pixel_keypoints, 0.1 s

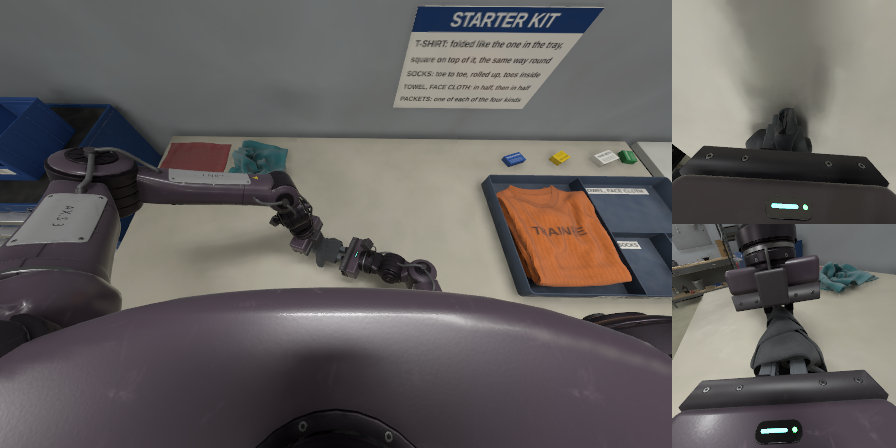R -30 80 703, -89 -20 42, 40 -79 47, 12. L -67 79 734, 19 51 84, 38 -82 42, 10. Base. Head 0 63. Camera 714, 0 -45 -89

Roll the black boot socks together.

R526552499487545496494528502 L468509500481527503476543498 B500500500 E500500
